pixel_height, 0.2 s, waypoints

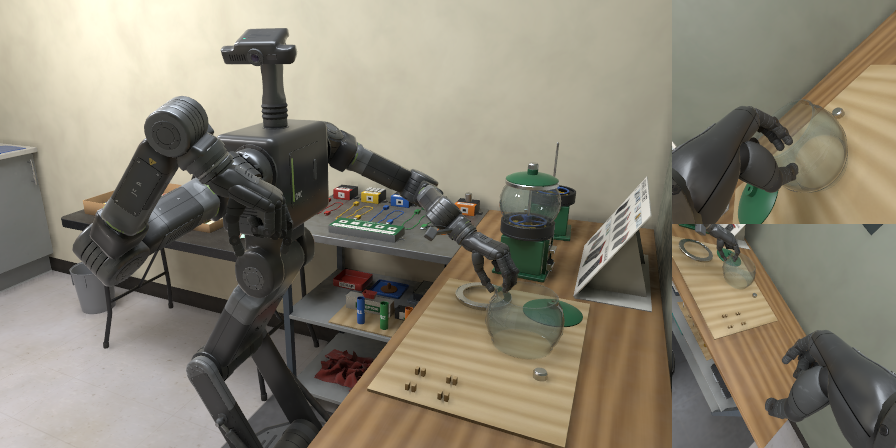R -123 315 787, 0 100 0, 100 0 7, 36, tips 15 12 125, 15 81 126, 6 44 74, -10 41 66, -21 39 60. L 375 584 1170, 27 93 -24, -69 36 63, 26, tips 15 -26 124, 24 -67 126, 6 -67 126, -10 -40 66, -22 -39 59. Base. Camera 718, -1 33 94, 100 2 0

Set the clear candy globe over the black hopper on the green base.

R261246404500500500499t501499500m500500500r500500500l500500500 L497286135500500500490t500496501i500507500m500505500r500500501l500500501 B500500500
